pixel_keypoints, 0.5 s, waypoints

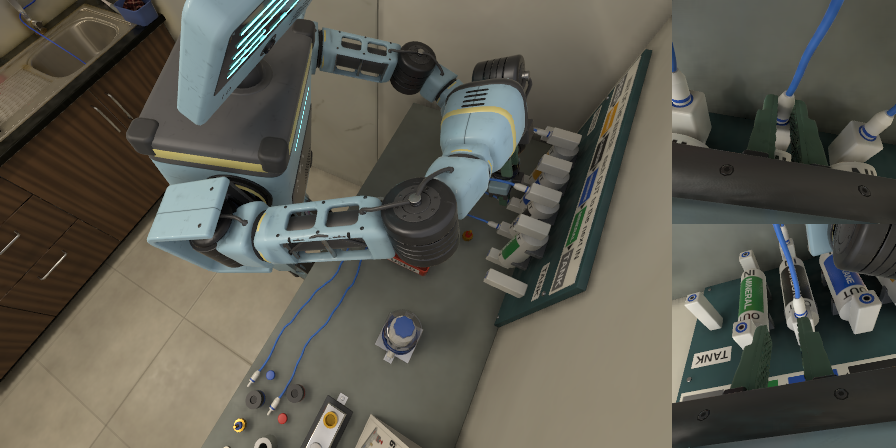R 372 -126 684, 46 57 68, 52 -80 32, 25. L 499 -74 946, 40 54 74, 50 -81 31, 13. Base. Camera 935, -12 -43 -89

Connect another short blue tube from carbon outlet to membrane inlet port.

R666347501669424501676401501 L664420503667456497664464501 B500500500
